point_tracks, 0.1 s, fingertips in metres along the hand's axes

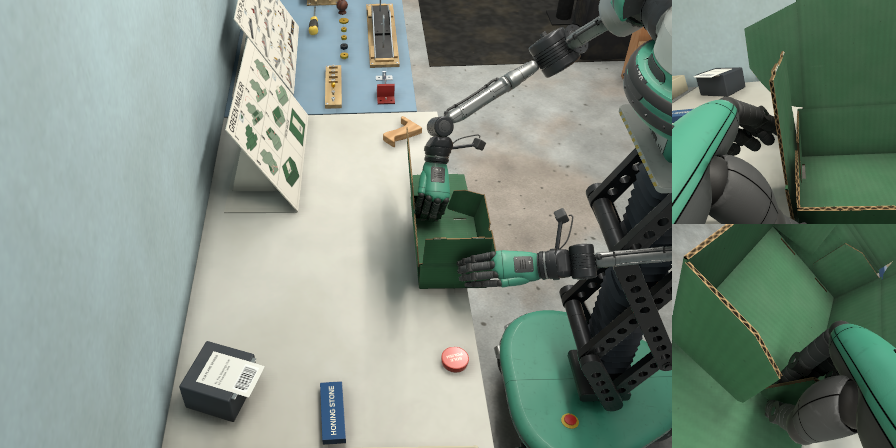R 245 -21 1844, -11 73 67, -1 68 -74, 0, tips 16 38 124, 21 50 125, 4 51 124, -12 50 122, -27 49 109. L 319 95 1631, -49 21 84, 87 8 49, 87, tips 14 5 124, 21 -96 126, 4 -97 125, -12 -98 122, -28 -97 106. Base. Camera 2085, -4 -72 -69
0: (442.9, 177.5, 1.764)
1: (432.6, 211.9, 1.852)
2: (433.3, 217.3, 1.837)
3 thumb: (0.016, 0.038, 0.124)
4 index: (0.021, 0.050, 0.125)
5 middle: (0.004, 0.051, 0.124)
6 ring: (-0.012, 0.050, 0.122)
7 little: (-0.027, 0.049, 0.109)
10: (517.4, 256.7, 1.529)
11: (497.7, 267.4, 1.657)
12: (460.2, 264.7, 1.604)
13 thumb: (0.014, 0.005, 0.124)
14 index: (0.021, -0.096, 0.126)
15 middle: (0.004, -0.097, 0.125)
16 ring: (-0.012, -0.098, 0.122)
17 little: (-0.028, -0.097, 0.106)
base: (0.000, 0.000, 0.000)

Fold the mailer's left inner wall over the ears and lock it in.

0: (443.9, 181.9, 1.780)
1: (433.8, 215.1, 1.870)
2: (434.5, 220.6, 1.855)
3 thumb: (0.016, 0.057, 0.117)
4 index: (0.020, 0.040, 0.121)
5 middle: (0.004, 0.049, 0.123)
6 ring: (-0.012, 0.047, 0.120)
7 little: (-0.026, 0.048, 0.109)
10: (513.2, 254.4, 1.531)
11: (492.8, 266.5, 1.657)
12: (456.2, 261.8, 1.605)
13 thumb: (0.016, 0.003, 0.124)
14 index: (0.022, -0.097, 0.126)
16 ring: (-0.012, -0.097, 0.122)
17 little: (-0.028, -0.098, 0.106)
